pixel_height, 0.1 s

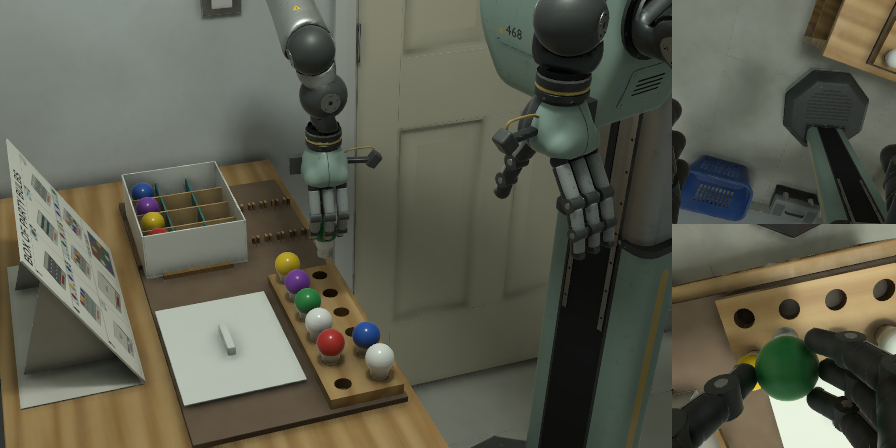R -17 841 1428, 0 100 -1, 20 -1 -98, 39, tips 0 -27 145, 23 22 146, 0 30 147, -23 22 146. L 248 567 989, 1 100 0, -55 0 84, 126, tips 0 76 145, 23 -74 147, 0 -74 147, -23 -74 147. Base. Camera 1014, 0 51 86, 100 0 0

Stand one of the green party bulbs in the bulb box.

R301207186500501499485t500505499i500500500m500492498r500500500 L546211446500500500500 B500500500
